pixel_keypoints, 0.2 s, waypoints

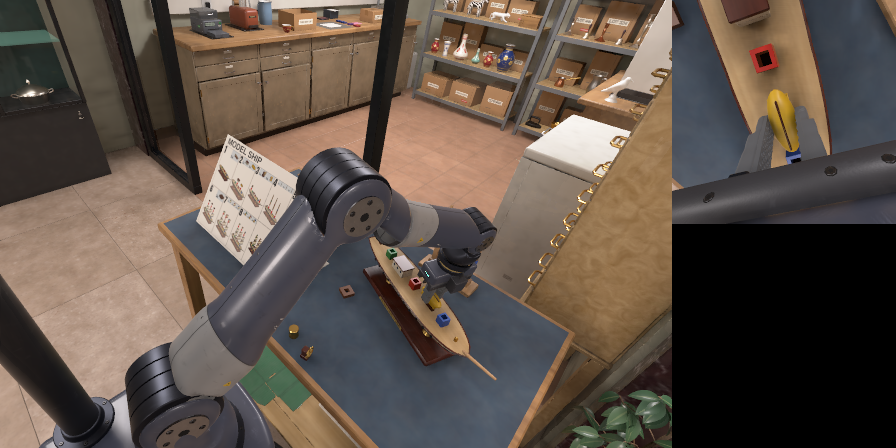R 225 166 827, -14 69 71, 92 -19 36, 25. Base. Camera 1506, 8 -78 -62

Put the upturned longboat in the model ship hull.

R613560505590607510598604499 B500500500
